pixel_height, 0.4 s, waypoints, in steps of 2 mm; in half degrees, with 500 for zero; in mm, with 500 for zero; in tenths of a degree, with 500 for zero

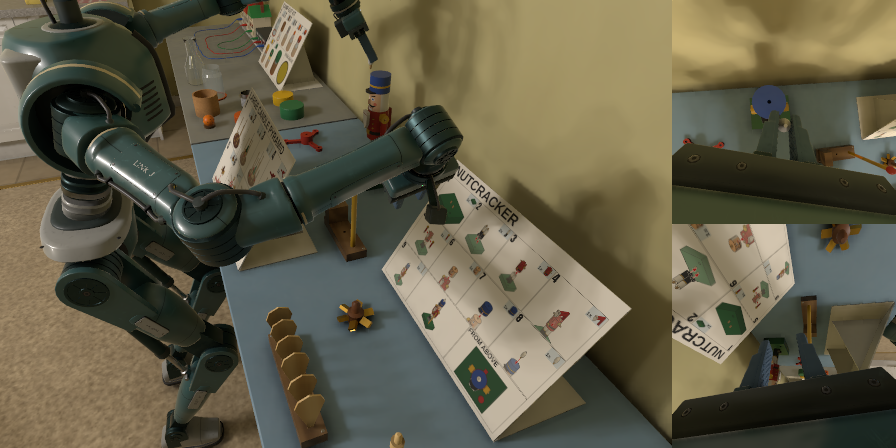R 128 438 633, 1 84 54, -92 22 -33, 33. L 91 348 1127, 49 87 4, 6 1 -100, 14. Base. Camera 1474, 0 62 79, 100 0 0

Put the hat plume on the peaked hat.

R407196518500500500501 L371054563500500500492 B508496527
